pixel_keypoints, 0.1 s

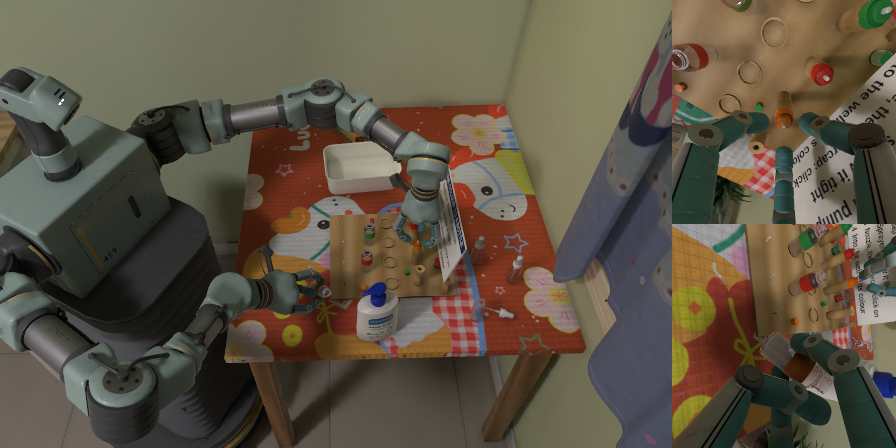R -47 142 1187, 65 3 76, 75 15 -64, 29, tips 0 28 102, 18 5 151, -19 6 152. L 191 27 1253, 3 63 77, 37 -72 58, 33, tips 0 24 147, 21 -12 146, -21 -12 147. Base. Camera 1102, -3 -64 -77

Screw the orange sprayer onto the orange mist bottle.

R435612512468594508479592516t500500500i482498493m519496493 L586465500584506499578527502t500499500i500500500m501500500 B500500500
